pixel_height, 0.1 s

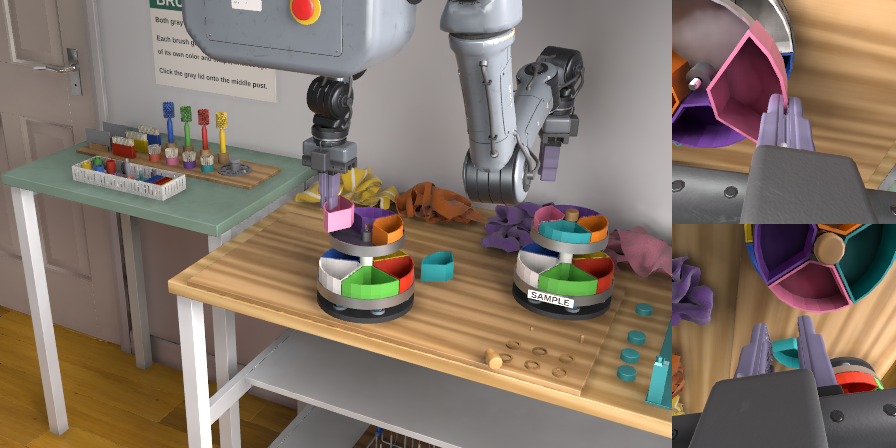R 419 571 1533, 0 100 0, -8 0 -100, 24. L -8 623 1498, -1 100 0, -88 0 48, 3. Base. Camera 830, 0 41 91, 100 -1 0

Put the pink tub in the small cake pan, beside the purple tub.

R546171259 L329200207500500500497
